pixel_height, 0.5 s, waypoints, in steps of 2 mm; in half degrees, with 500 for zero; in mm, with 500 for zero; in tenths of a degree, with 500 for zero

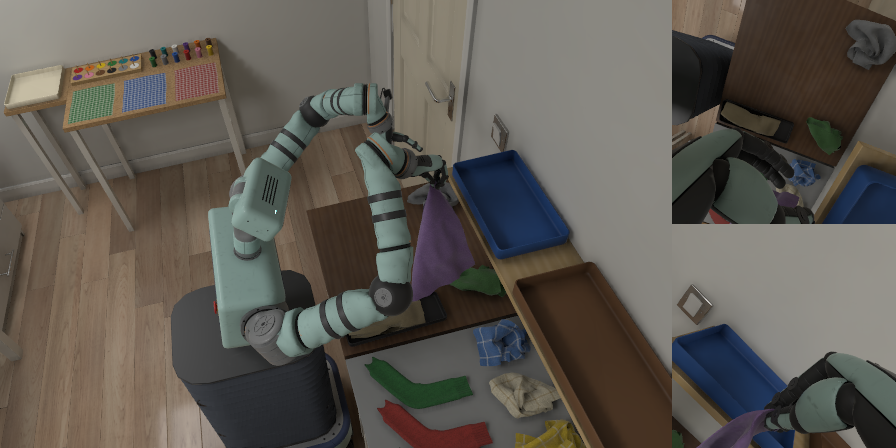R 145 930 887, 25 97 9, 94 -26 22, 0, tips 13 36 105, 19 42 106, 3 40 106. L 113 997 1052, 89 40 -21, 43 -89 12, 30, tips 13 -18 105, 17 -61 105, 3 -60 105. Base. Camera 2262, -7 76 64, 100 9 0

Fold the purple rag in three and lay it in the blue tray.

R432179666498500503500t502524489i497484492m501491495 L411153628474476514501t500501500i500501500m500499500 B500500500
